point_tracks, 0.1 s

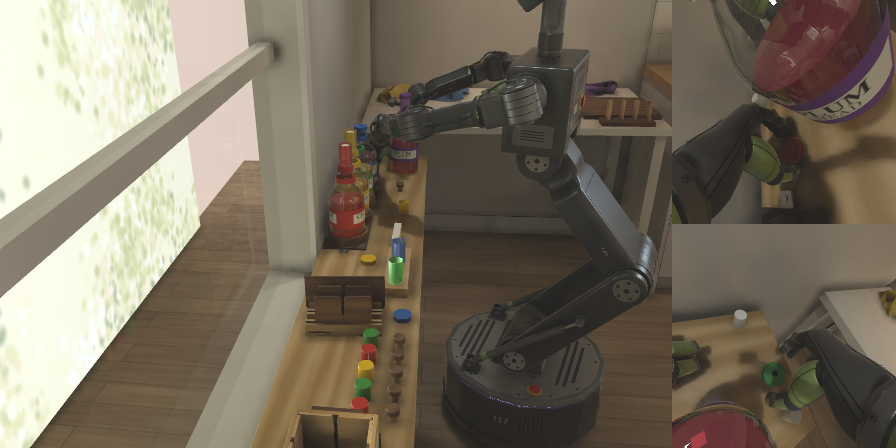R 217 -297 2345, -4 96 29, -52 -27 81, 65, tips 15 7 124, 24 87 125, 6 87 125, -10 40 66, -21 40 59. L 135 -196 2234, -16 90 41, 12 43 -90, 52, tips 15 -14 124, 24 -81 126, 6 -80 126, -10 -41 66, -21 -39 60. Base. Camera 825, -4 -90 -44
0: (395.1, 111.6, 2.310)
1: (399.8, 145.7, 2.310)
2: (386.3, 142.0, 2.380)
3: (0.015, 0.007, 0.124)
4: (0.024, 0.087, 0.125)
5: (0.006, 0.087, 0.125)
6: (-0.010, 0.040, 0.066)
7: (-0.021, 0.040, 0.059)
10: (378.9, 136.1, 2.185)
11: (374.5, 171.7, 2.202)
12: (371.0, 164.7, 2.266)
13: (0.015, -0.014, 0.124)
14: (0.024, -0.081, 0.126)
15: (0.006, -0.080, 0.126)
16: (-0.010, -0.041, 0.066)
17: (-0.021, -0.039, 0.060)
base: (0.000, 0.000, 0.000)

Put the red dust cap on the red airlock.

0: (395.1, 111.5, 2.310)
1: (399.8, 145.6, 2.310)
2: (386.3, 141.9, 2.379)
10: (378.9, 138.0, 2.187)
11: (374.1, 173.1, 2.208)
12: (371.1, 166.9, 2.265)
13: (0.015, -0.018, 0.124)
14: (0.024, -0.077, 0.126)
15: (0.006, -0.074, 0.126)
